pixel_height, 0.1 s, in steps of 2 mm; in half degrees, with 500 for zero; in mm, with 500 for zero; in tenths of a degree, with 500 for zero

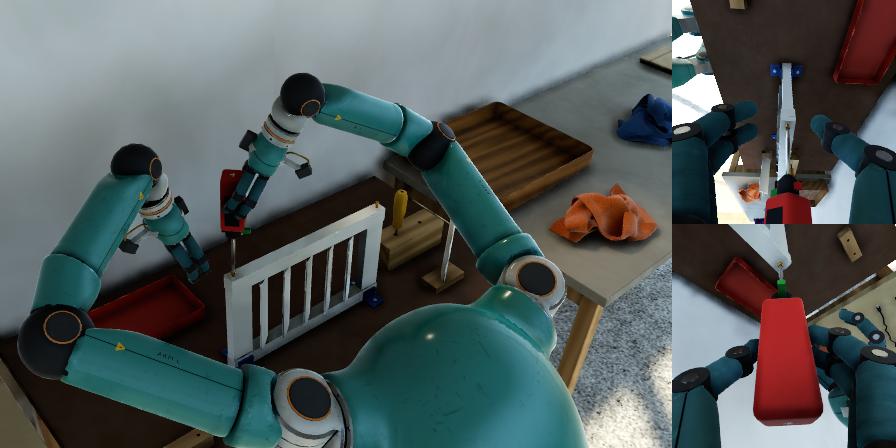R -133 756 1074, -47 88 -3, 1 -2 -100, 35, tips 0 -26 144, 12 27 146, -12 27 146. L -212 837 995, 23 95 21, -66 -1 75, 48, tips 0 33 146, 12 -32 146, -12 -32 146. Base. Camera 1935, 3 60 80, 100 -6 0

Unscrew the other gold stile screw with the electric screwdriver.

R234204584500500498485t500528489i500477493m500477492 L185261549500500500499t500500500i500500500m500500500
